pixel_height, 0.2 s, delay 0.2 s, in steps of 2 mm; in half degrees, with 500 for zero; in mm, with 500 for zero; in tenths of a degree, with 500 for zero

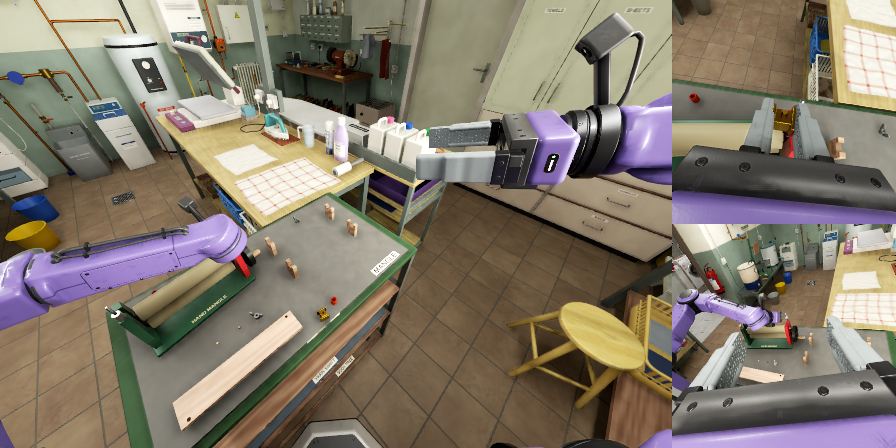R 127 132 277, -88 25 40, 43 5 90, 94. L -333 436 416, -54 58 61, 75 0 67, 26. Base. Camera 1501, 0 69 72, 100 0 0

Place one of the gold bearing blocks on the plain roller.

R433150685500500500500 L222232525500481500474 B500500500
